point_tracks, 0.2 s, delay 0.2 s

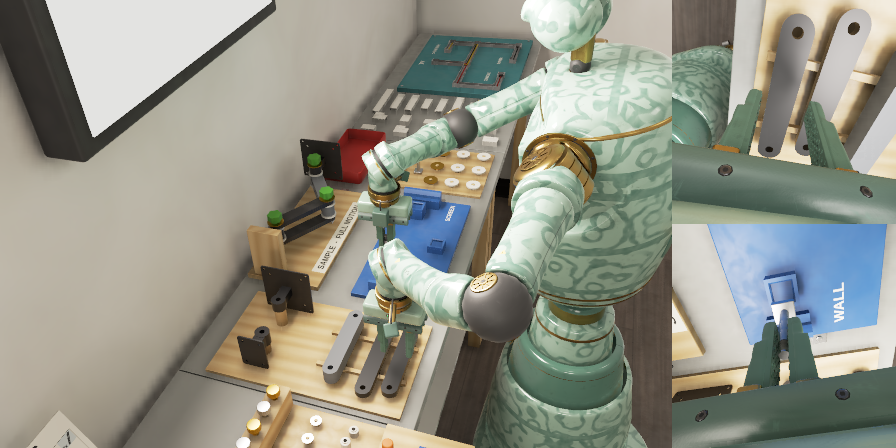R 114 43 1464, 8 80 59, 95 13 -30, 9. L 118 238 1257, 9 80 59, -93 -15 34, 40. Base. Camera 1018, -8 -80 -59
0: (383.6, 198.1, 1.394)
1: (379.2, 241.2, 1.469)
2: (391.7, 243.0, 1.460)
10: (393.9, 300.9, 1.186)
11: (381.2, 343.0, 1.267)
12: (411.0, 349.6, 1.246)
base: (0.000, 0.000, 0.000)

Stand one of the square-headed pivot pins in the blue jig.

0: (384.9, 203.1, 1.415)
1: (382.8, 245.8, 1.488)
2: (391.3, 247.0, 1.482)
10: (394.0, 300.8, 1.186)
11: (381.2, 342.9, 1.267)
12: (411.0, 349.5, 1.247)
